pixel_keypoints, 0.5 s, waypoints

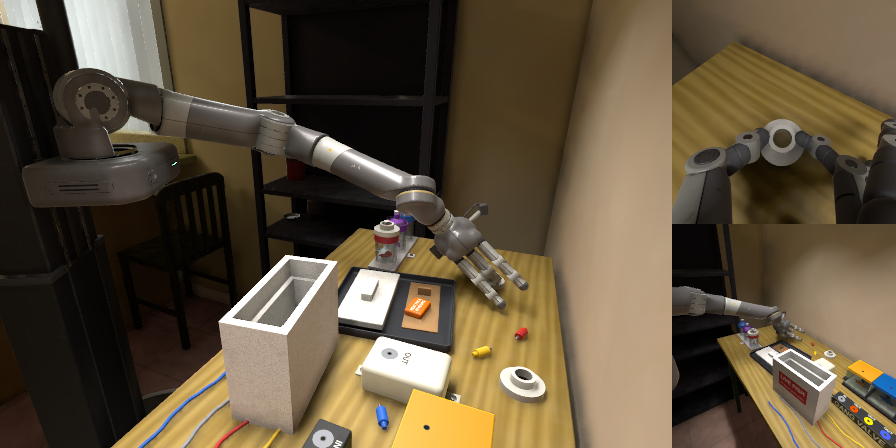R 375 117 943, 71 65 28, 7 33 -94, 33, tips 0 -31 176, 30 123 159, 0 24 178, -30 120 161. Base. Camera 478, -1 -94 -35

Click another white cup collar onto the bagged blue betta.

R606479518631521517638529533t500506499i500485510m500495499r500490507 B500500500
